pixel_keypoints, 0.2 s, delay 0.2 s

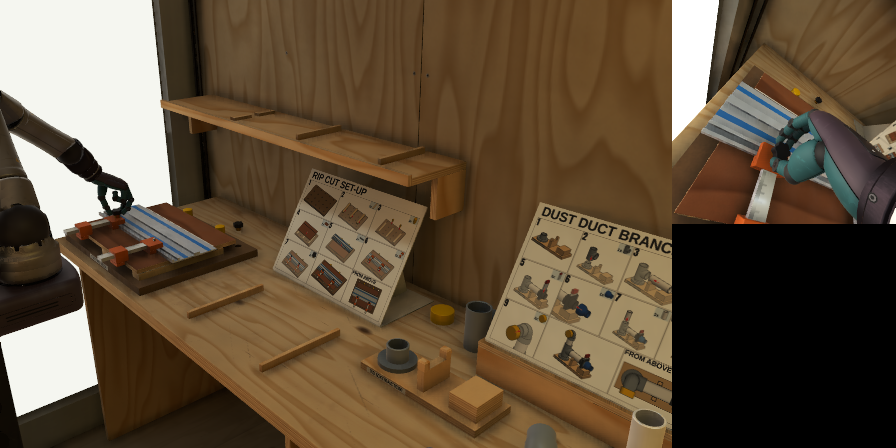R -663 -41 2025, 0 93 37, 82 -21 53, 21, tips 19 28 124, 24 65 125, 4 64 125, -10 43 56, -22 42 51. Base. Camera 811, -1 -93 -37

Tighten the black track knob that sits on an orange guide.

R276422500272480499289476501t500495500i500505500m499505500r500500500l500500501
